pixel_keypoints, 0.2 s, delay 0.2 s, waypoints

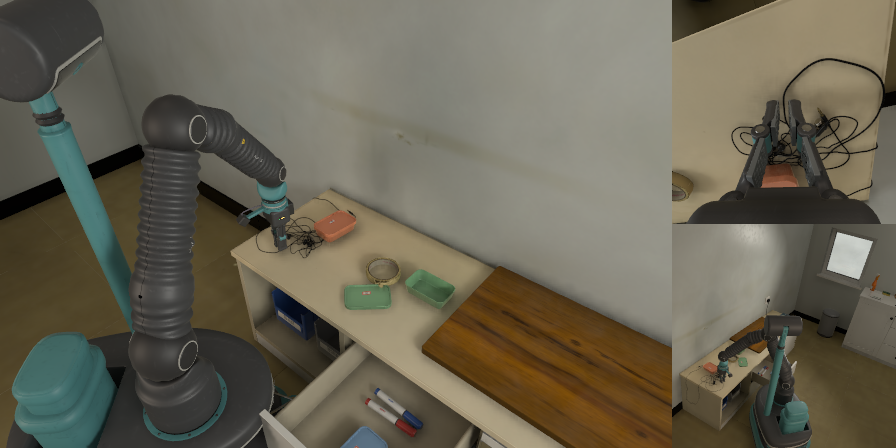R -155 53 1337, 4 79 61, -54 -50 68, 10. Camera 1282, -4 -79 -61

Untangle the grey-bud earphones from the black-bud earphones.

R439478504
